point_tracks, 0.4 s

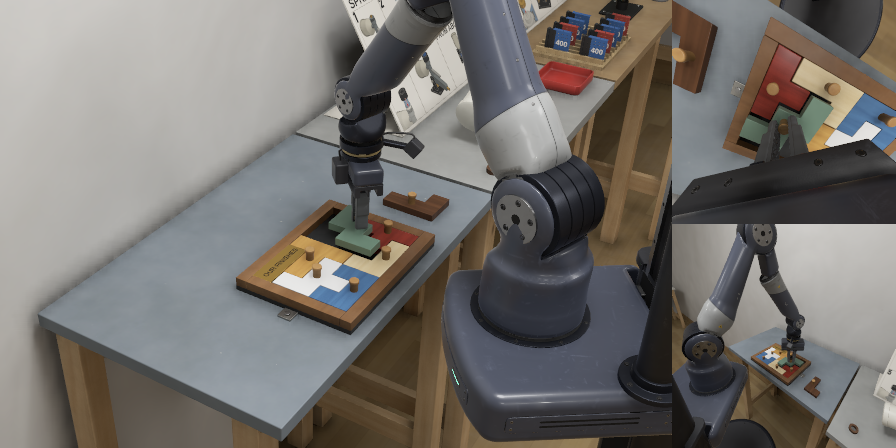R 39 -10 1531, -1 84 55, 21 54 -82, 15. Base. Camera 887, 1 -84 -55
0: (360.3, 153.4, 1.466)
1: (356.3, 211.4, 1.546)
2: (361.1, 222.4, 1.517)
base: (0.000, 0.000, 0.000)

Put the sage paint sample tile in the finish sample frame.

0: (360.7, 154.8, 1.467)
1: (357.6, 214.9, 1.541)
2: (360.4, 221.4, 1.524)
